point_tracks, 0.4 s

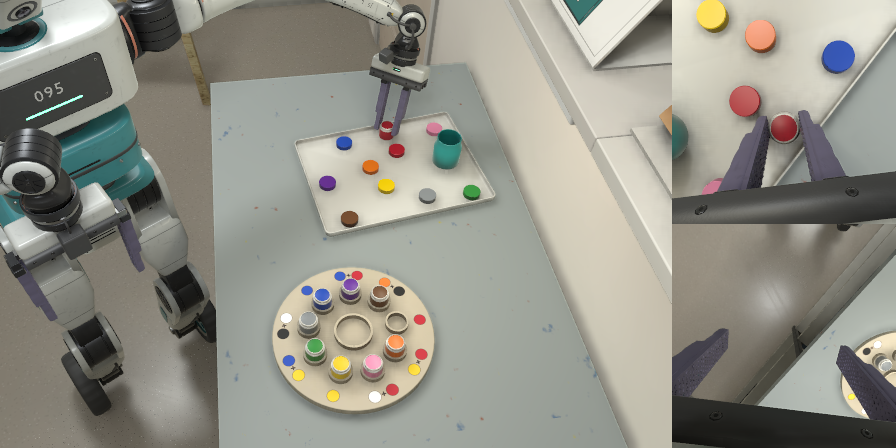R -356 90 967, -1 63 78, 79 -48 39, 128. L 124 -236 1592, -17 83 54, -88 -37 29, 35. Camera 1123, 1 -63 -78
0: (67.7, 234.0, 0.874)
1: (44.9, 310.9, 0.938)
2: (138.5, 259.2, 0.996)
10: (396.7, 79.1, 1.527)
11: (375.8, 122.1, 1.600)
12: (396.2, 129.5, 1.584)

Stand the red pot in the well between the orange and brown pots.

0: (67.7, 234.0, 0.874)
1: (44.8, 310.9, 0.938)
2: (138.5, 259.3, 0.996)
10: (397.0, 76.8, 1.521)
11: (377.1, 120.5, 1.593)
12: (395.3, 127.0, 1.579)
